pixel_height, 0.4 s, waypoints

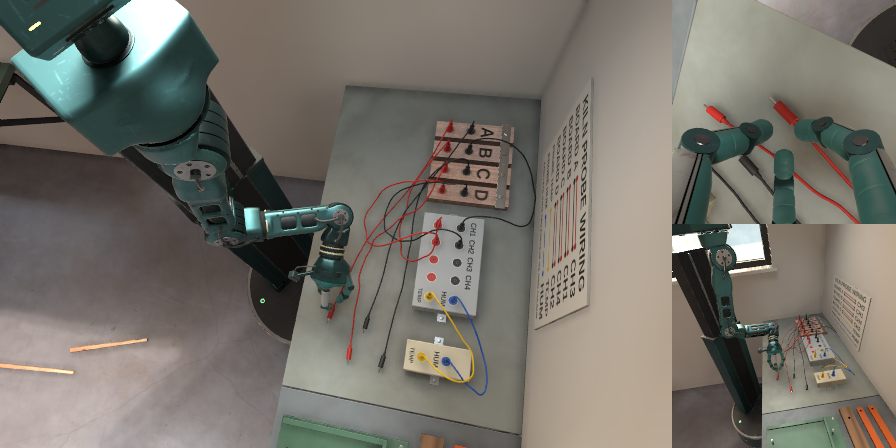R -180 1188 221, -11 87 -47, 21 48 85, 23, tips 0 -20 152, 17 10 153, -17 10 153. Base. Camera 1247, -13 93 34, 99 14 0

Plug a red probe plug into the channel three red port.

R331309019471499508501t500500500i500501500m500500500 B500500500
